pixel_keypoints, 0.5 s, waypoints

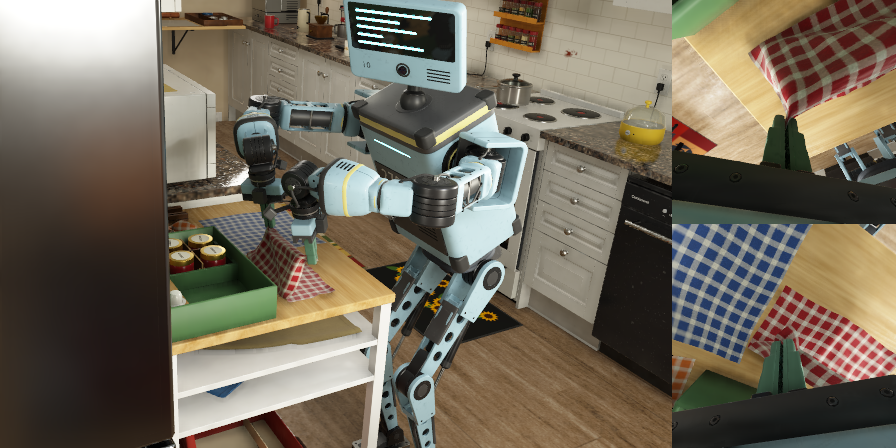R -175 -4 1900, 10 88 47, 95 6 -31, 2. L -56 82 1715, 11 87 48, 21 -49 85, 2. Base. Camera 848, 6 -92 -39

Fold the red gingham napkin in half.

R441449519442510515446512517 L484499521487563516486567520 B500500500
